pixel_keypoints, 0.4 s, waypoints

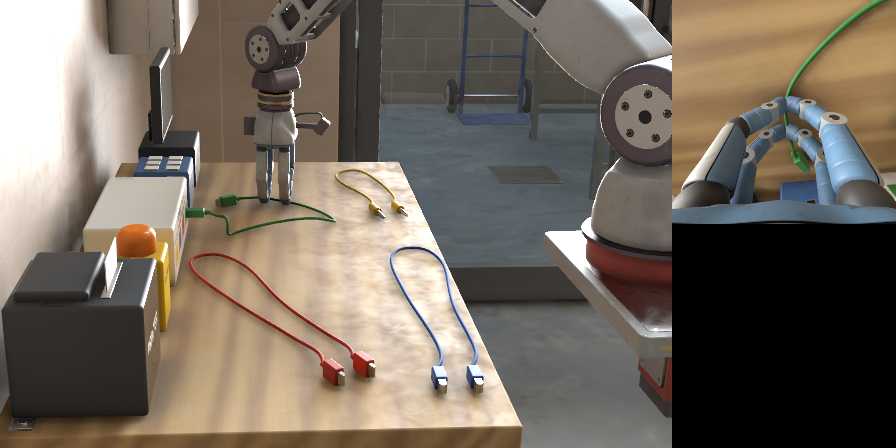R -103 -51 1746, -2 94 33, -8 32 -94, 0, tips 18 -1 147, 18 8 148, -18 6 147, -18 -3 146. Base. Camera 536, 1 -95 -32

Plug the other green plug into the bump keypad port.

R444354499446453500443459497t500535472i500451456m500453459r500545459 B500500500
